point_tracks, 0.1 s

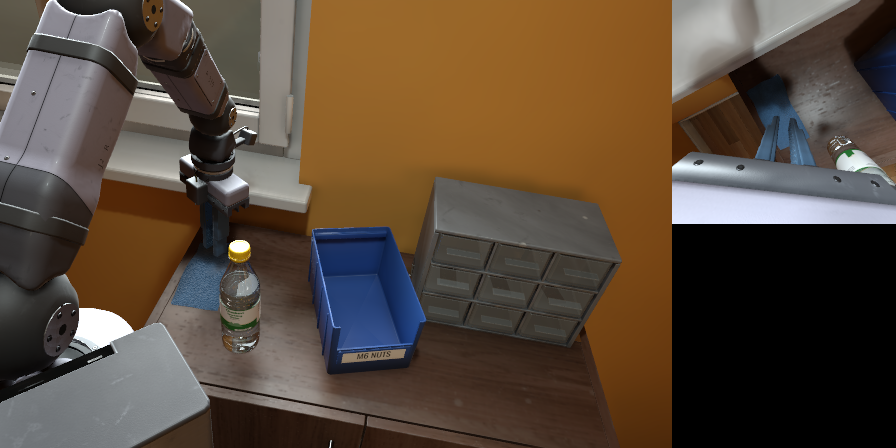R -223 37 970, -13 76 64, 74 51 -45, 18. Camera 738, 10 -78 -62
0: (213.0, 191.6, 0.894)
1: (207.5, 237.9, 0.979)
2: (220.5, 248.7, 0.962)

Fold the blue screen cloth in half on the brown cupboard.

0: (204.1, 192.1, 0.883)
1: (204.1, 239.2, 0.970)
2: (210.7, 252.1, 0.946)
